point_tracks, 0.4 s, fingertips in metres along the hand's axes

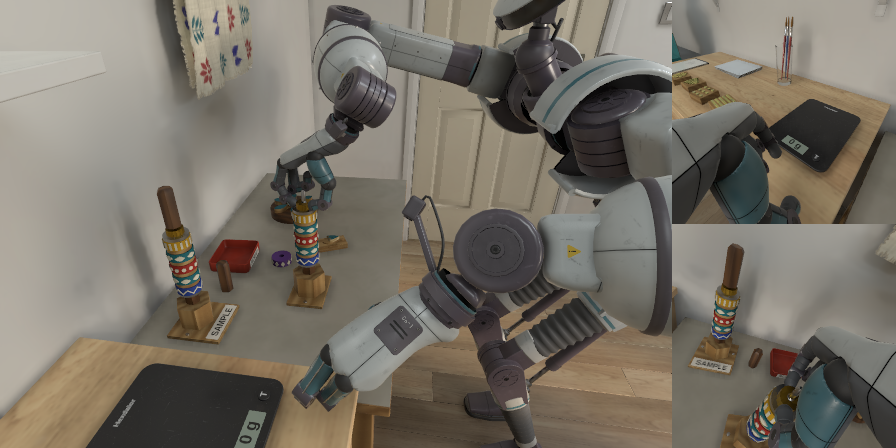R -66 -32 833, -1 91 41, -89 -20 42, 13, tips 24 34 133, 26 80 135, 9 55 80. L -2 188 517, -33 58 74, 69 -38 61, 36, tips 23 -19 141, 23 -97 143, 8 -54 93. Camera 605, -2 -86 -50
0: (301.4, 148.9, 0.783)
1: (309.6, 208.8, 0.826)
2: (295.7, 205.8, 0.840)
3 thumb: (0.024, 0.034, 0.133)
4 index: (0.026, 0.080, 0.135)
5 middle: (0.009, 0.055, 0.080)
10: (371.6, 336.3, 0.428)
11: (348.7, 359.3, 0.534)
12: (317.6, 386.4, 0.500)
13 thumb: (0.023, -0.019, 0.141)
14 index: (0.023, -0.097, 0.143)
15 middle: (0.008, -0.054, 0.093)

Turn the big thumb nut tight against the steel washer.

0: (304.5, 150.5, 0.777)
1: (306.3, 209.6, 0.826)
2: (301.2, 205.9, 0.840)
3 thumb: (0.025, 0.042, 0.130)
4 index: (0.027, 0.072, 0.132)
5 middle: (0.009, 0.055, 0.079)
10: (371.9, 336.4, 0.427)
11: (348.8, 359.3, 0.534)
12: (317.7, 386.4, 0.500)
14 index: (0.023, -0.098, 0.144)
15 middle: (0.008, -0.055, 0.093)
